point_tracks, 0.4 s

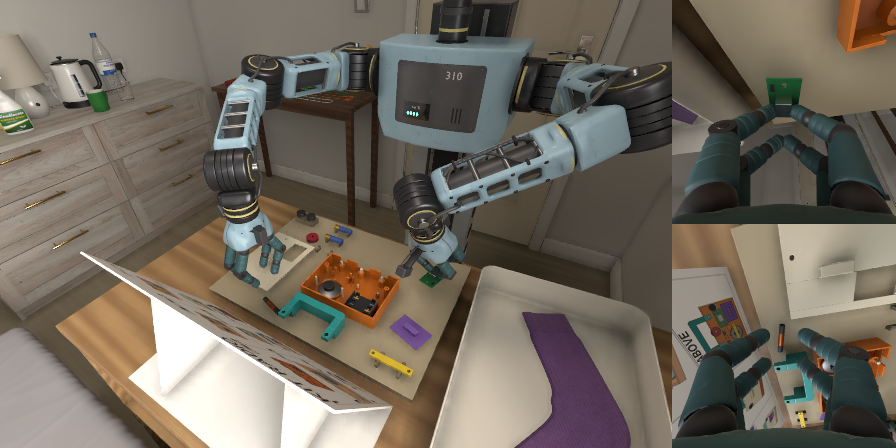R -152 92 675, 8 81 58, 68 -47 56, 28, tips 19 -22 131, 19 22 131, -19 23 131, -19 -23 131. L 212 80 695, 39 51 76, -66 -42 62, 11, tips 19 13 131, 19 -14 131, -19 -6 128, -19 6 128. Base. Camera 563, -4 -81 -59
0: (244.0, 219.9, 0.606)
1: (248.0, 276.5, 0.661)
2: (267.8, 263.1, 0.689)
3: (0.019, -0.022, 0.131)
4: (0.019, 0.022, 0.131)
5: (-0.019, 0.023, 0.131)
6: (-0.019, -0.023, 0.131)
10: (428.3, 233.5, 0.603)
11: (432.9, 258.9, 0.704)
12: (445.8, 266.2, 0.685)
13: (0.019, 0.013, 0.131)
14: (0.019, -0.014, 0.131)
15: (-0.019, -0.006, 0.128)
16: (-0.019, 0.006, 0.128)
base: (0.000, 0.000, 0.000)

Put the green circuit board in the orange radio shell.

0: (237.3, 221.7, 0.603)
1: (239.6, 276.9, 0.662)
2: (261.0, 264.6, 0.687)
3: (0.019, -0.023, 0.131)
10: (365.9, 225.1, 0.631)
11: (394.1, 266.5, 0.690)
12: (393.5, 273.5, 0.675)
13: (0.019, 0.003, 0.127)
14: (0.019, 0.002, 0.124)
15: (-0.019, 0.001, 0.124)
16: (-0.019, -0.002, 0.125)
